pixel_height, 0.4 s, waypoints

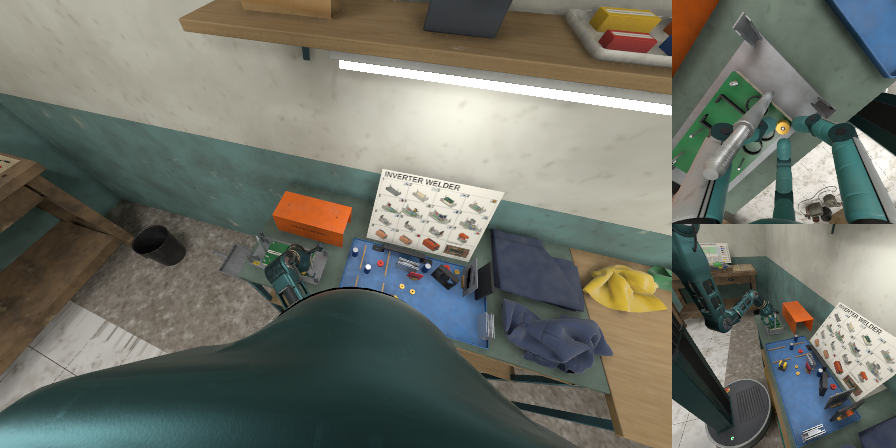R -121 800 303, 10 99 6, -6 7 -100, 23, tips 0 -20 153, 17 10 152, -17 10 152. Base. Camera 852, 0 84 54, 100 0 0

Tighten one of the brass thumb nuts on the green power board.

R302271040500500501500t500499500i500500500m500500500 B500500500
